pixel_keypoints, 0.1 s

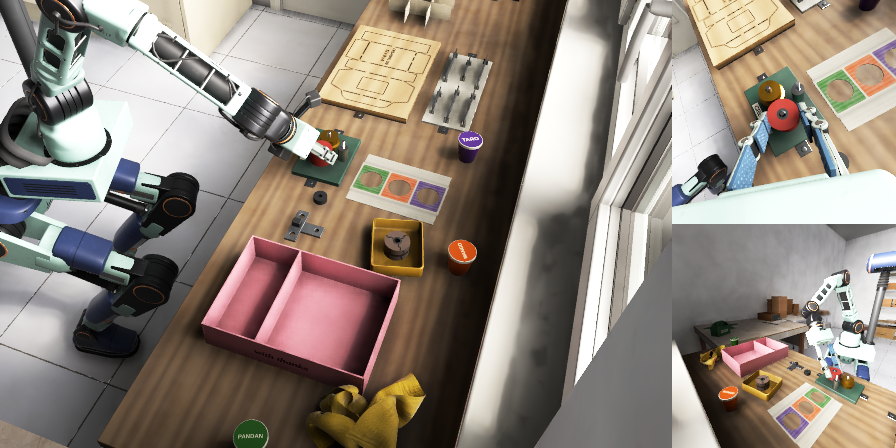R -37 -156 1392, 36 13 92, 80 47 -38, 48. Base. Camera 1732, 2 -65 -76

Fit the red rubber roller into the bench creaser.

R459372505472386503492402506 B500500500
